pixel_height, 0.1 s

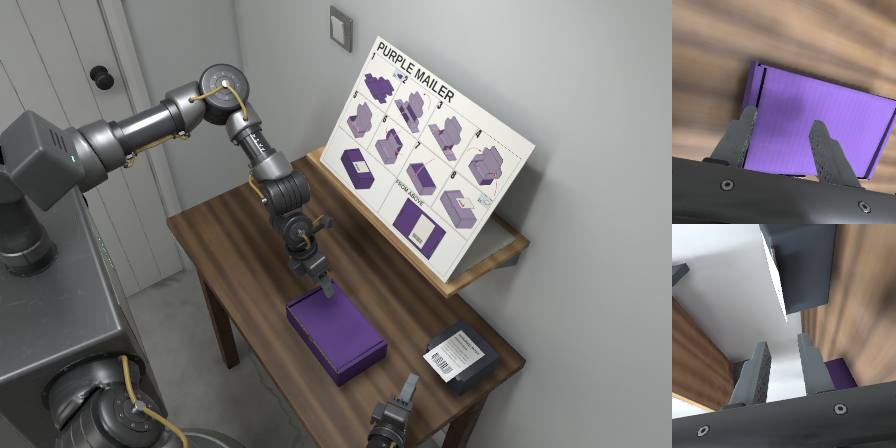R 157 1122 555, 44 14 89, -7 99 -13, 28. L -33 1102 799, 30 95 -8, 57 -24 -78, 52. Base. Camera 1212, 0 74 67, 100 0 0

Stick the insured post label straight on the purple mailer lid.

R428386078510507497500 L323278128513502502482 B500500500
